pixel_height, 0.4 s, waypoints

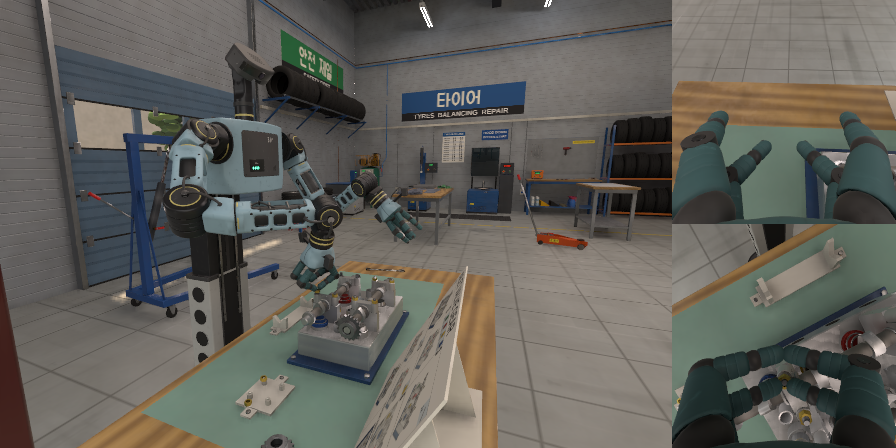R -66 316 847, -19 95 25, 79 0 61, 0, tips 19 -7 108, 19 7 109, -19 10 109, -19 -9 109. L 237 218 1058, 66 71 -26, -38 2 -92, 112, tips 19 66 131, 19 -66 131, -19 -22 132, -19 23 131. Base. Camera 463, 0 17 99, 100 1 0

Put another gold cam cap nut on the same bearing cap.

R320288145501628501501t500501499i500498499m500497499r500503498 L410233245t500500499i500500500m500500500r500500500 B500500500
